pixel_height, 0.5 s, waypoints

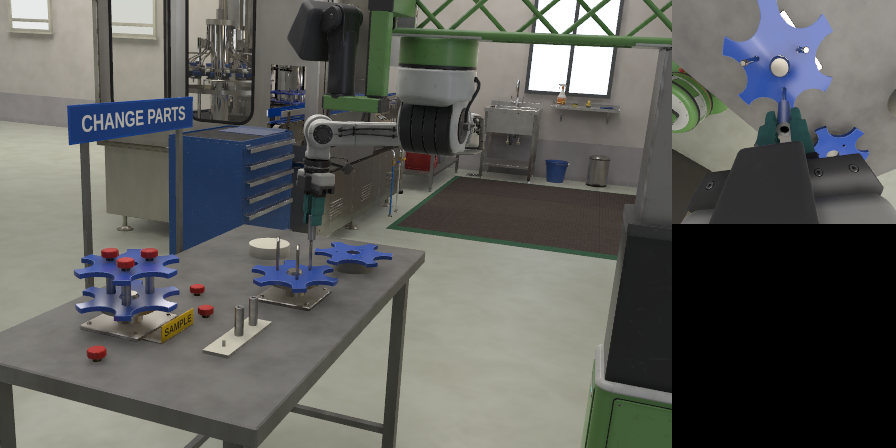R -38 407 1677, -3 100 -3, -63 0 77, 19. Base. Camera 604, 1 24 97, 100 -5 0

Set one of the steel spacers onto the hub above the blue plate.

R311230166500500500481 B500500500
